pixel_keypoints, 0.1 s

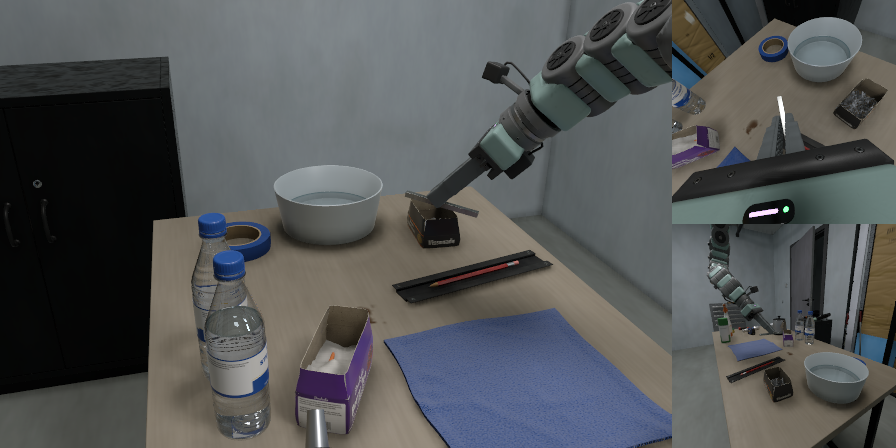R 151 -43 919, -60 54 58, 42 -40 81, 7. Base. Camera 1284, -1 -90 -43

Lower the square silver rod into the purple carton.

R660378491595465480597457475
